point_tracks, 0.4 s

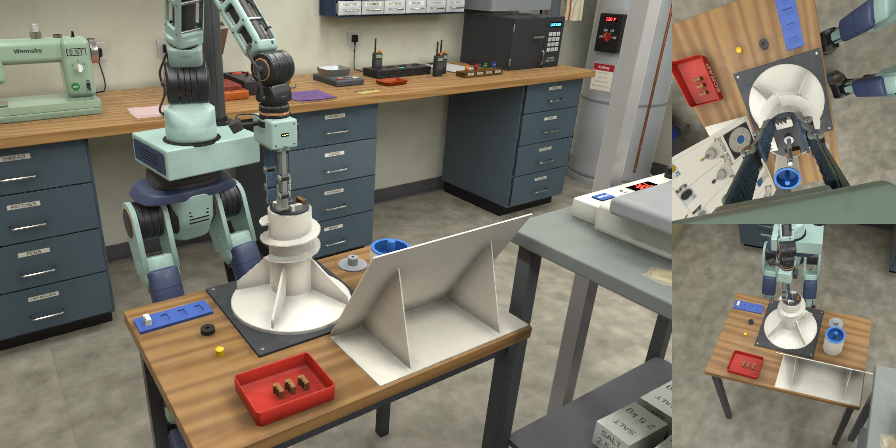R -130 -59 1284, -1 92 39, -52 -34 78, 40. Base. Camera 737, 1 -92 -40
0: (274.4, 143.8, 1.237)
1: (282.2, 200.7, 1.260)
2: (270.3, 192.4, 1.307)
base: (0.000, 0.000, 0.000)

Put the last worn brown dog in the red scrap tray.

0: (274.8, 137.3, 1.231)
1: (282.6, 194.6, 1.255)
2: (270.7, 186.5, 1.302)
